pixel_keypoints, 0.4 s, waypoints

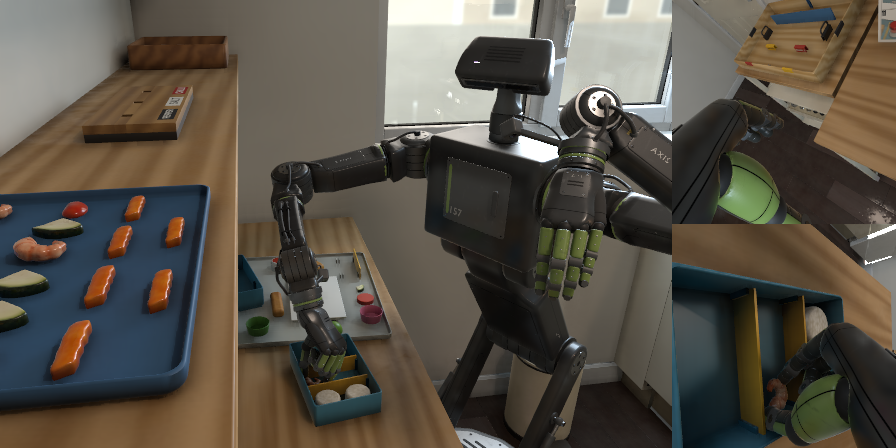R -42 299 1100, -34 93 17, 86 38 -34, 13, tips 15 27 125, 15 67 126, 7 43 70, -10 41 62, -22 40 56. L 297 61 780, 1 92 40, 42 -36 83, 96, tips 15 12 123, 21 -106 124, 4 -106 125, -13 -107 122, -28 -104 102. Base. Camera 740, 0 -92 -40

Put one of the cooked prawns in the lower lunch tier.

R498648502473726500482733504t500505499i500495499m500500500l500500500 L724443501716539501706593501 B500500500
